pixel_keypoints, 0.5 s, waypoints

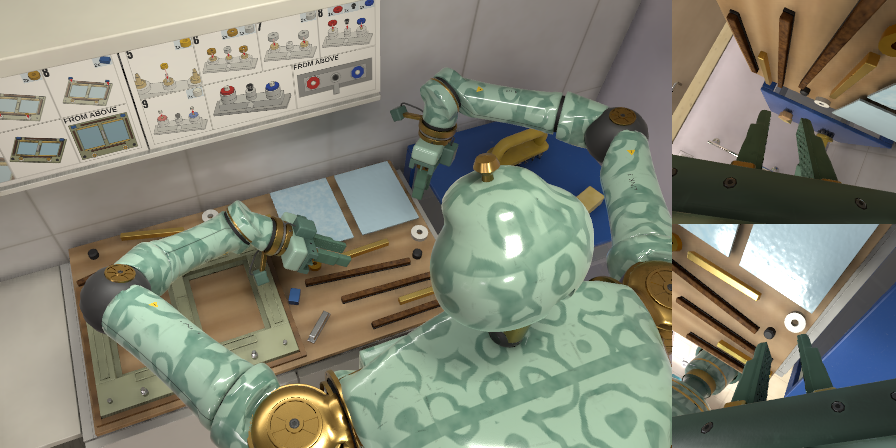R 169 -72 1235, -12 76 64, 42 -55 73, 28. L 9 56 1168, 85 24 46, -23 -62 75, 28. Base. Camera 1938, 1 -59 -81

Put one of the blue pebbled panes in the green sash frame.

R601369545571440548587434541 L485459537522485551514517570 B500500500
